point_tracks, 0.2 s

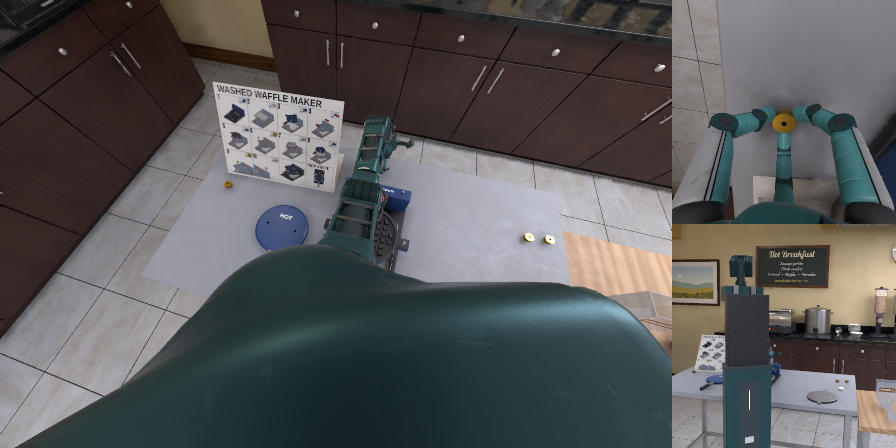R 160 -226 866, 0 43 91, -59 73 -34, 26, tips 0 -21 153, 18 11 153, -19 11 153. Base. Camera 706, 0 -43 -90
0: (382.1, 141.2, 0.758)
1: (379.4, 160.9, 0.874)
2: (373.2, 168.5, 0.858)
3: (0.000, -0.021, 0.153)
4: (0.018, 0.011, 0.153)
5: (-0.019, 0.011, 0.153)
base: (0.000, 0.000, 0.000)

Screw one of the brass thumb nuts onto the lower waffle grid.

0: (382.1, 141.2, 0.758)
1: (378.2, 162.4, 0.871)
2: (374.5, 167.0, 0.862)
3: (0.000, -0.007, 0.146)
4: (0.001, 0.000, 0.142)
5: (-0.001, 0.000, 0.143)
